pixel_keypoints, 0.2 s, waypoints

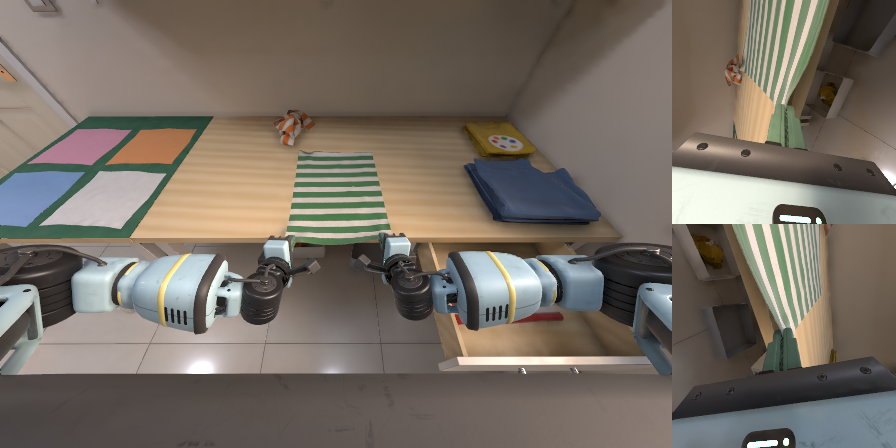R 126 38 602, -7 -44 90, 0 -90 -44, 2. L -120 45 596, 7 -43 90, 0 90 43, 2. Base. Head 0 52. Camera 1303, 0 -62 -78

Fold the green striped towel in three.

R563555450547523464547516472 L437559450453528463453520471
